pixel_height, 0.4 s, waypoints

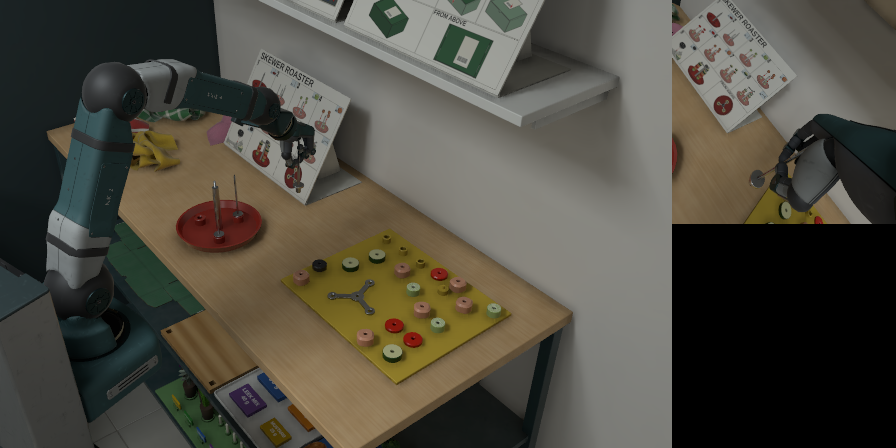R -80 852 1453, 4 100 5, 62 -7 78, 0, tips 18 37 106, 20 52 108, 6 44 66. Base. Camera 1081, 0 57 82, 100 0 0

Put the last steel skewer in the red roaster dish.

R235149237500469501500t501503499i500498499m500500501 B500500500
